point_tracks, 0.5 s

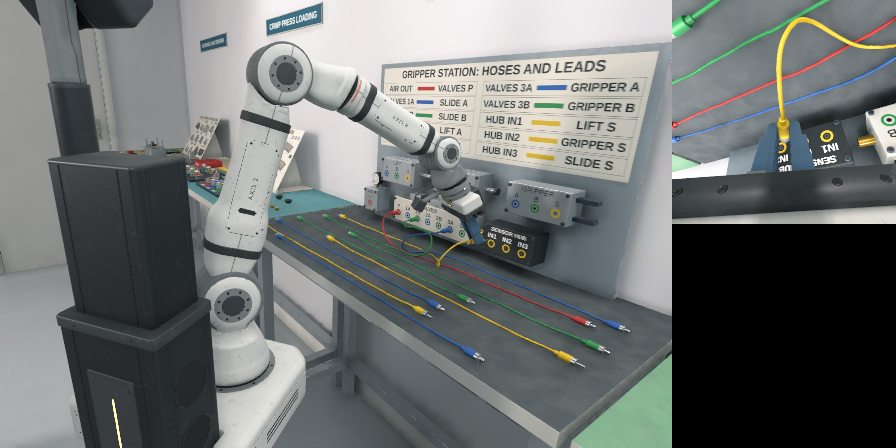R 322 30 945, 47 80 37, -23 -30 93, 11. Base. Camera 408, 2 -95 -30
0: (455.8, 193.1, 0.900)
1: (478.1, 238.3, 0.931)
2: (470.8, 233.9, 0.959)
base: (0.000, 0.000, 0.000)

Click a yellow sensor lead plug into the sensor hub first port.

0: (466.7, 200.4, 0.941)
1: (481.2, 239.9, 0.996)
2: (474.5, 237.6, 1.011)
